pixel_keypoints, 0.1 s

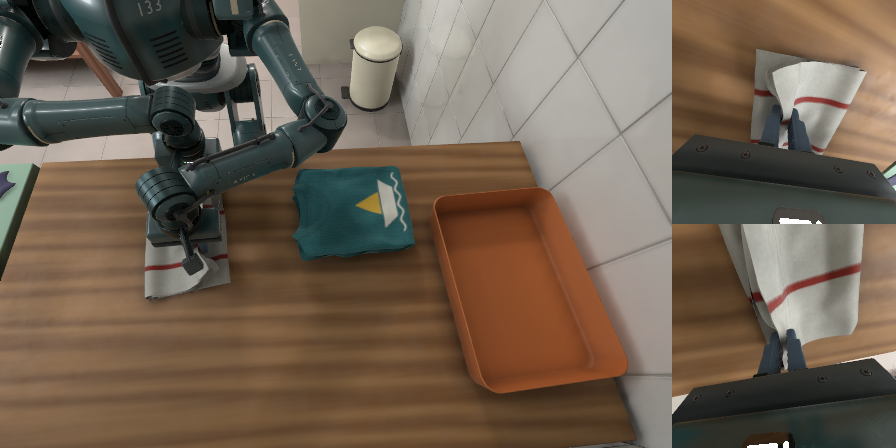R -294 -90 700, -17 43 89, -97 9 -22, 10. L -273 47 638, -16 42 89, -97 9 -22, 12. Base. Camera 665, 3 -41 -91

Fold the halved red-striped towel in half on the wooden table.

R343377475364431478353433480 L337490472348532478362529476
